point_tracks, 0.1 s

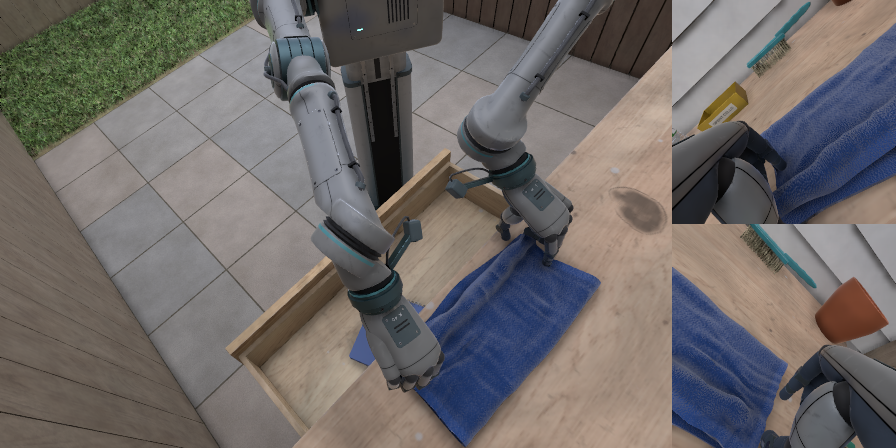R 103 192 558, 7 61 79, 56 64 -53, 18, tips 15 22 122, 15 73 123, 6 36 87, -8 32 78, -18 32 70. L 318 40 667, 21 57 79, -65 -52 55, 38, tips 15 -6 122, 16 -81 123, 7 -36 87, -8 -31 78, -18 -32 70. Camera 799, -17 -55 -82
0: (417.8, 327.3, 0.463)
1: (400.8, 351.1, 0.568)
2: (419.0, 373.8, 0.548)
3: (0.015, 0.022, 0.122)
4: (0.015, 0.073, 0.123)
5: (0.006, 0.036, 0.087)
6: (-0.008, 0.032, 0.078)
7: (-0.018, 0.032, 0.070)
10: (542.2, 202.8, 0.572)
11: (512.2, 237.8, 0.683)
12: (544.1, 257.3, 0.652)
13: (0.015, -0.006, 0.122)
14: (0.016, -0.081, 0.123)
15: (0.007, -0.036, 0.087)
16: (-0.008, -0.031, 0.078)
17: (-0.018, -0.032, 0.070)

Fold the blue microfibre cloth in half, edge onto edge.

0: (417.9, 327.5, 0.463)
1: (400.9, 351.4, 0.568)
2: (418.8, 373.7, 0.548)
3: (0.014, 0.022, 0.122)
4: (0.015, 0.073, 0.122)
6: (-0.009, 0.031, 0.078)
7: (-0.018, 0.033, 0.071)
10: (542.1, 203.2, 0.573)
11: (512.5, 238.3, 0.683)
12: (543.3, 257.2, 0.653)
14: (0.016, -0.077, 0.122)
15: (0.007, -0.036, 0.086)
17: (-0.018, -0.032, 0.071)
